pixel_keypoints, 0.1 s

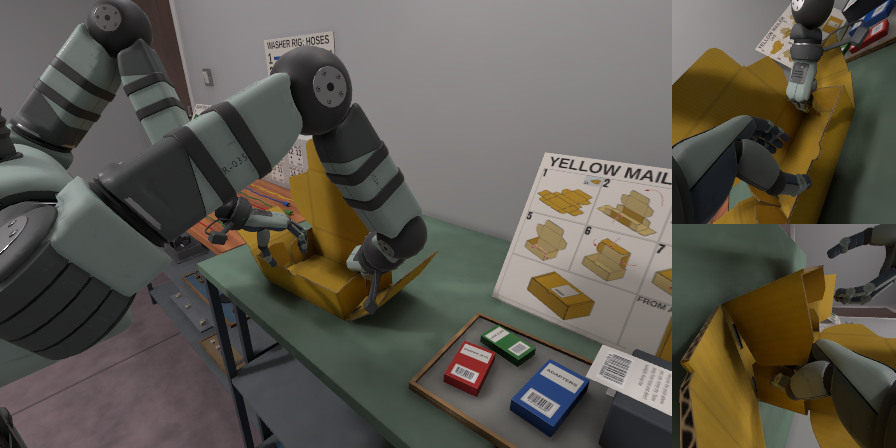R 77 113 768, 44 52 73, -72 -28 63, 0, tips 15 38 103, 14 47 105, 5 39 52, -8 36 47. L -97 62 755, 31 84 45, -90 41 -16, 51, tips 13 -8 104, 18 -71 105, 3 -71 105, -10 -72 102. Base. Camera 1317, -6 -91 -41

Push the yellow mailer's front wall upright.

R515548510541592507534587507t506537472i509461470m500499501r500500500 L435487512443573511473547518t500500500i500499500m501500500r500500500 B500500500
